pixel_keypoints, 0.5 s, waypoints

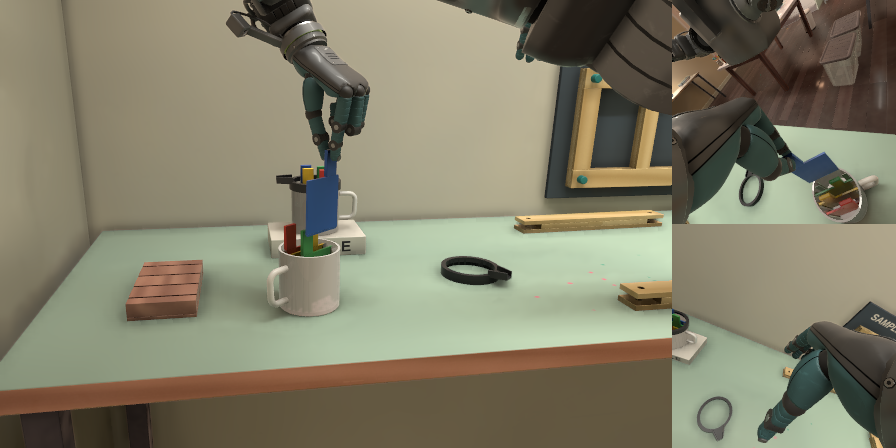R 300 -255 823, -13 95 29, -1 -30 96, 96, tips 15 -12 123, 21 106 124, 4 106 125, -13 107 122. L -4 -98 736, 0 96 27, -79 -16 59, 0, tips 15 -36 125, 17 -52 126, 6 -45 63, -10 -43 57. Base. Camera 338, 1 -96 -28

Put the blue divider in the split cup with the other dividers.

R718126500 L494309523487443522502446518t502489496i500503498m500500500r500500500
